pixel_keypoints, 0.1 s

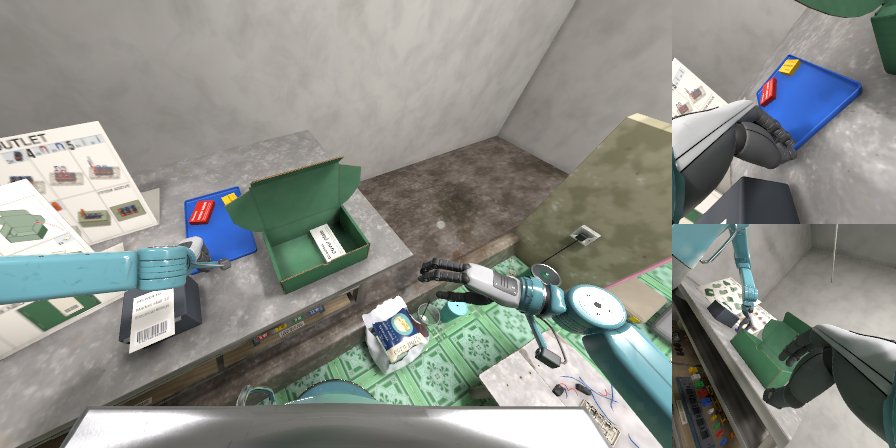R 204 128 466, -61 25 75, -67 -67 -32, 50, tips 15 14 124, 21 79 126, 4 80 125. L -341 111 588, -9 61 78, 44 73 -52, 0, tips 16 -41 124, 22 -53 126, 5 -55 124. Base. Head 0 50. Camera 1393, 0 -64 -77

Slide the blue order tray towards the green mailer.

R663586501606606503586574498t500499500i500500500m500500500 L352530488372572489371563490t502486495i498512495m500503499 B500500500
